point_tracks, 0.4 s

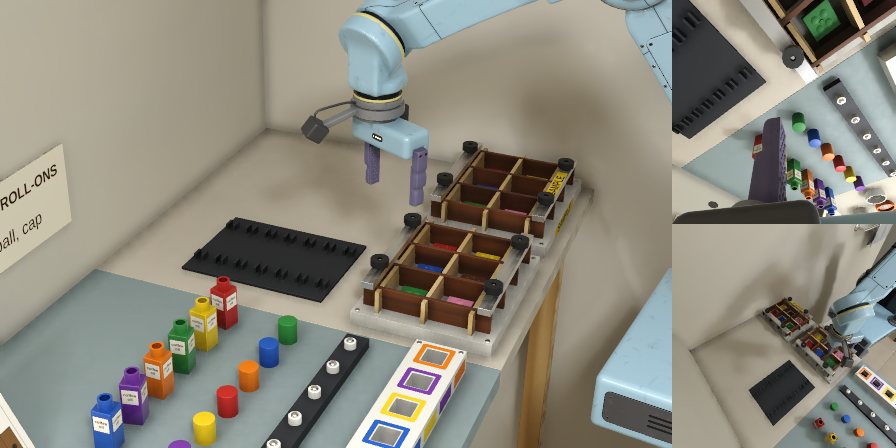R 52 -65 1485, -1 88 48, 65 37 -66, 72. Camera 855, 1 -88 -48
0: (376.8, 89.6, 1.427)
1: (351.6, 162.9, 1.515)
2: (398.5, 186.2, 1.454)

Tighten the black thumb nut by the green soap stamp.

done
